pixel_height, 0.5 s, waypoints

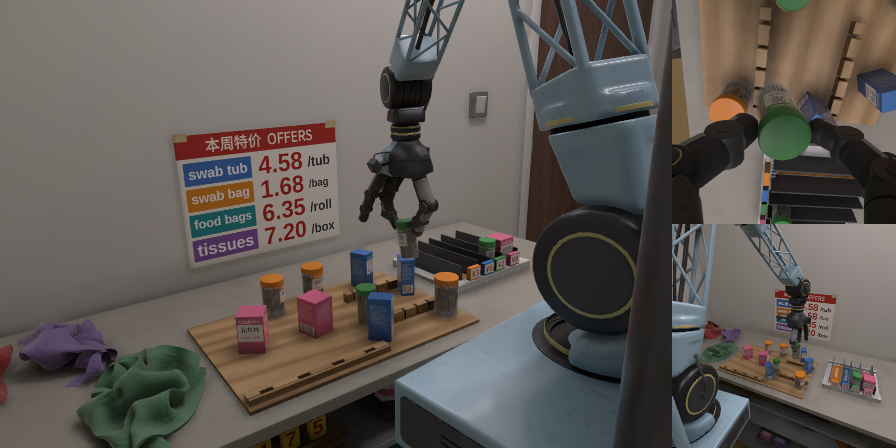R 136 291 1004, 1 100 5, -61 -3 79, 37, tips 0 -32 176, 30 102 174, 0 28 178, -30 94 176. Camera 499, -1 28 96, 100 4 0

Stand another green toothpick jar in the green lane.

R430211206495435503485t500509498i500498501m500488496r500501500
